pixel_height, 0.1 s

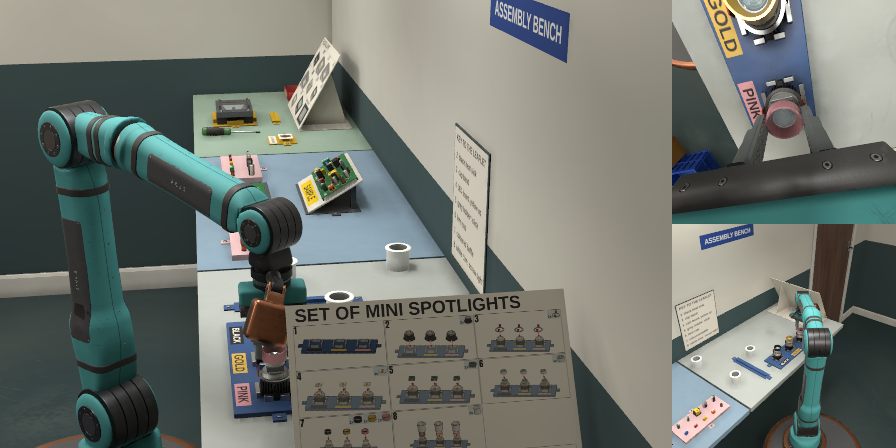R -113 767 1566, 0 100 0, 99 0 14, 42. Base. Camera 858, 0 33 95, 100 1 0

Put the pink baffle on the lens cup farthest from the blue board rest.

R273349090500500500511 B500500500
